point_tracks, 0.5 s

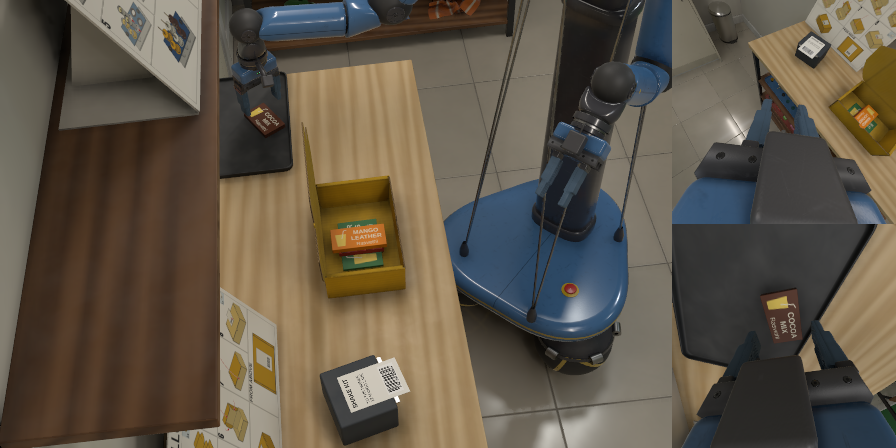R -176 -289 2178, 8 62 78, 81 -50 32, 74. L 389 -52 1659, -45 89 9, -77 -44 45, 35. Base. Camera 1580, -8 -62 -78
0: (252.4, 61.1, 2.085)
1: (243.1, 109.1, 2.163)
2: (276.5, 90.8, 2.193)
10: (584.4, 134.2, 1.648)
11: (538.9, 187.6, 1.672)
12: (566.0, 200.8, 1.647)
base: (0.000, 0.000, 0.000)

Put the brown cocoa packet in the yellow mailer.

0: (254.1, 67.4, 2.100)
1: (245.3, 114.5, 2.179)
2: (277.5, 96.8, 2.208)
10: (584.4, 134.2, 1.648)
11: (538.9, 187.7, 1.672)
12: (566.0, 200.9, 1.647)
